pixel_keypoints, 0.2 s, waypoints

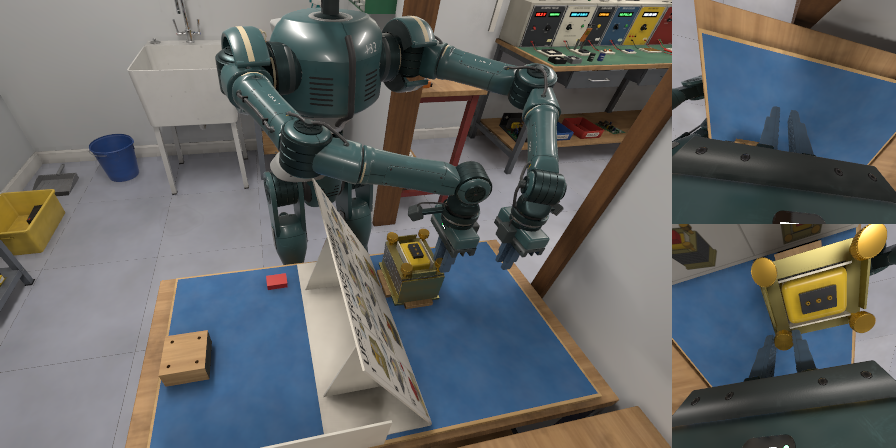R 232 82 768, -4 75 66, -18 -66 73, 24. L 391 86 815, -4 75 66, 20 66 -73, 13. Base. Camera 693, 4 -75 -66

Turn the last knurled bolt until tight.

R619492499610568492598539506 L686496500
